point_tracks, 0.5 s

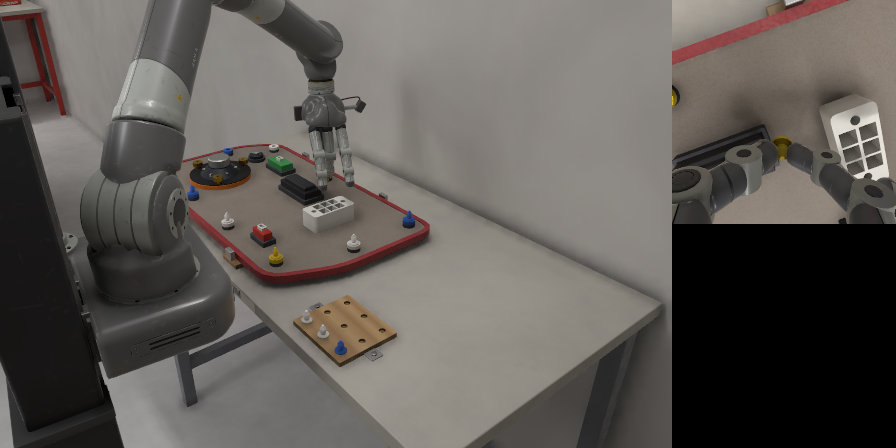R -24 -131 1355, 5 92 39, 25 37 -90, 6, tips 0 -17 175, 30 101 174, 0 12 177, -30 96 175. Base. Camera 1516, -2 -87 -48
0: (322.0, 116.8, 1.309)
1: (323.7, 165.9, 1.367)
2: (326.2, 168.9, 1.344)
3: (0.000, -0.017, 0.175)
4: (0.030, 0.101, 0.174)
5: (0.000, 0.012, 0.177)
6: (-0.030, 0.096, 0.175)
base: (0.000, 0.000, 0.000)

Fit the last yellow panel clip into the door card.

0: (322.1, 107.2, 1.410)
1: (323.8, 153.5, 1.466)
2: (326.9, 155.4, 1.450)
3: (0.000, -0.009, 0.172)
4: (0.030, 0.100, 0.174)
5: (0.000, -0.002, 0.171)
